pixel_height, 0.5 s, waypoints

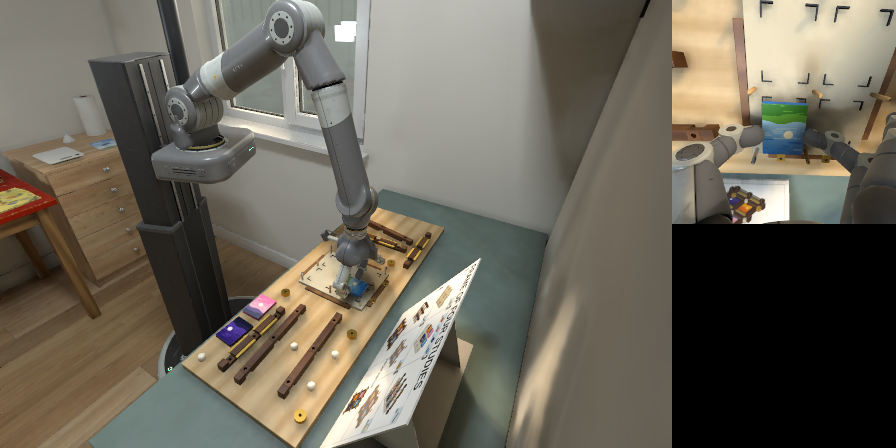R 54 676 740, 0 100 1, 54 -1 84, 46, tips 0 -37 159, 30 126 155, 0 33 160, -30 126 156. Base. Camera 729, 0 54 84, 100 -1 0

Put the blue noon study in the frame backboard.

R352287038500500500485t500501500i500500500m500497499r500500500 B500500500
